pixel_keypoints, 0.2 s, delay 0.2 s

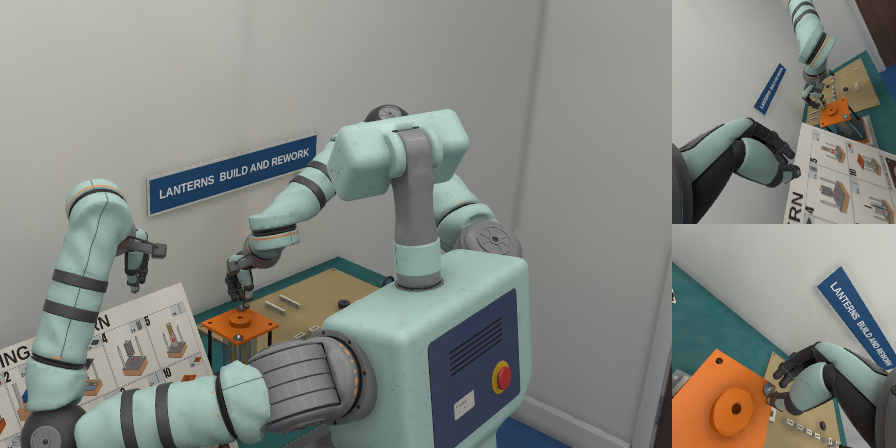R -167 133 1688, -3 90 44, -53 -38 76, 16, tips 12 25 105, 20 54 106, 6 53 106. L -295 84 1403, -4 84 54, -6 54 -84, 9, tips 13 -29 105, 18 -50 105, 4 -50 106. Base. Camera 957, 5 -92 -39

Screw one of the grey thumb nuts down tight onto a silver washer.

R405506496411605494400589498t500496500i500503500m500506499 L295481500300591501303576498i500500499m500500500 B500500500
